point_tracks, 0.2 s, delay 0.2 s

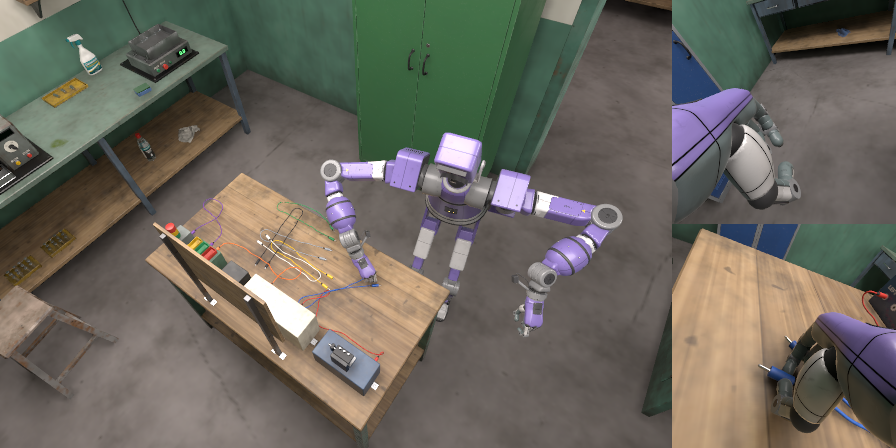R 151 229 1805, 18 53 83, 45 71 -55, 0, tips 18 36 105, 19 56 107, 7 44 70, -10 41 62. L 657 369 1505, -17 58 80, -2 -81 58, 11, tips 17 -28 106, 18 -66 108, 7 -43 74, -10 -40 66. Base. Camera 2427, -8 -58 -81
0: (366.2, 263.3, 1.706)
1: (368.4, 273.8, 1.811)
2: (370.7, 277.4, 1.800)
3: (0.018, 0.036, 0.105)
4: (0.019, 0.056, 0.107)
5: (0.007, 0.044, 0.070)
6: (-0.010, 0.041, 0.062)
10: (534.2, 311.1, 1.409)
11: (514.8, 320.5, 1.514)
12: (517.1, 328.8, 1.496)
13: (0.017, -0.028, 0.106)
14: (0.018, -0.066, 0.108)
15: (0.007, -0.043, 0.074)
16: (-0.010, -0.040, 0.066)
base: (0.000, 0.000, 0.000)

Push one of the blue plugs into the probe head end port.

0: (364.7, 257.8, 1.665)
1: (367.1, 268.9, 1.770)
2: (369.4, 272.5, 1.759)
3: (0.021, 0.054, 0.095)
4: (0.023, 0.039, 0.096)
5: (0.007, 0.044, 0.066)
6: (-0.010, 0.041, 0.059)
10: (534.2, 311.1, 1.409)
11: (514.8, 320.5, 1.514)
12: (517.2, 328.8, 1.496)
13: (0.017, -0.028, 0.107)
15: (0.007, -0.044, 0.073)
